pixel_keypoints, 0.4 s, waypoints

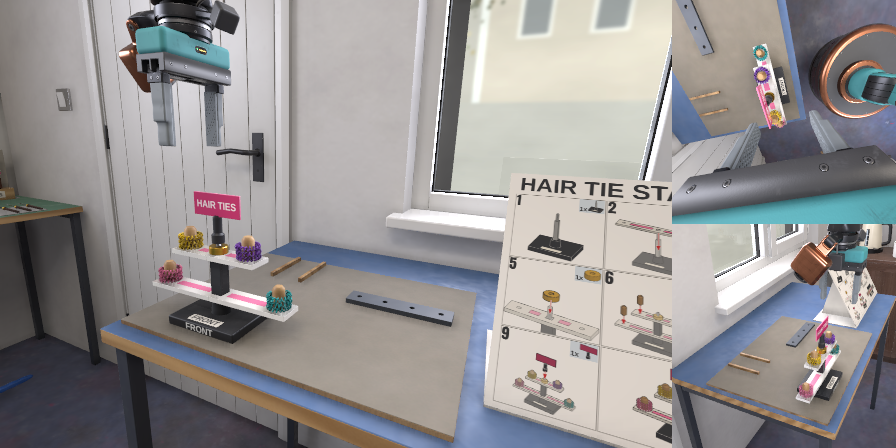R -195 -118 470, -3 97 23, -42 20 -89, 69. Camera 1059, 3 -97 -23

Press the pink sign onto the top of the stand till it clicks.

done
